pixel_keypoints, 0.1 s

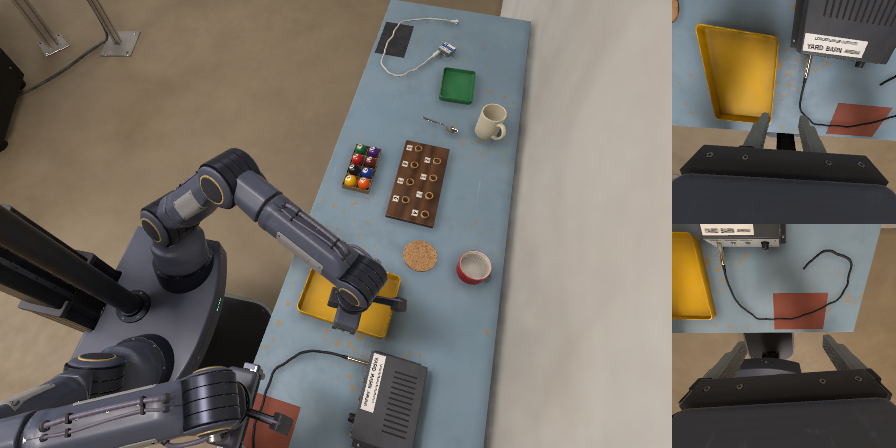R -157 335 714, 2 47 88, -21 86 -46, 110. L 19 202 879, -12 47 88, -26 84 -48, 42. Camera 1085, -2 -47 -88

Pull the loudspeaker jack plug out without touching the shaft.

R395769500 L531642516516683513523644514
